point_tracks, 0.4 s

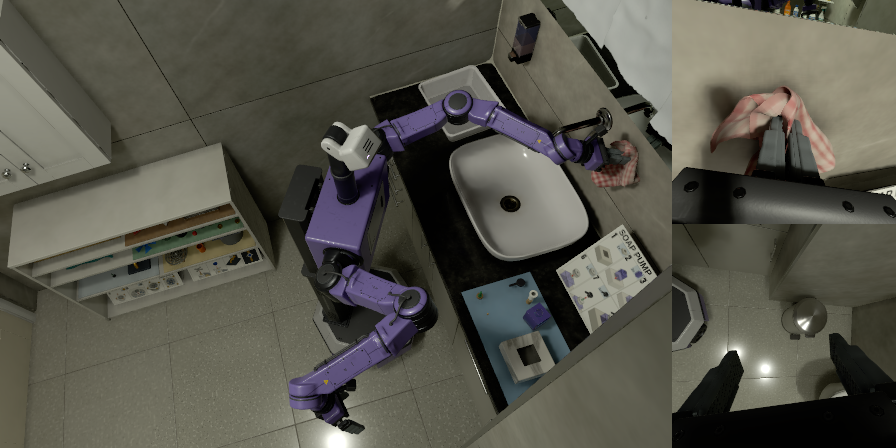R 39 512 1307, 55 50 68, 38 57 -73, 94. L 874 -200 1463, 99 11 13, -3 88 -48, 7. Base. Camera 1705, -14 -47 -87
0: (324.8, 400.4, 1.226)
1: (341.3, 393.8, 1.349)
2: (358.2, 429.8, 1.266)
10: (586.4, 152.0, 1.446)
11: (623.7, 160.7, 1.456)
12: (621.4, 153.4, 1.469)
base: (0.000, 0.000, 0.000)

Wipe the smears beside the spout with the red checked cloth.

0: (325.2, 400.7, 1.226)
1: (341.7, 394.1, 1.349)
2: (358.6, 430.2, 1.266)
10: (588.1, 162.7, 1.458)
11: (624.9, 171.0, 1.468)
12: (622.7, 164.0, 1.481)
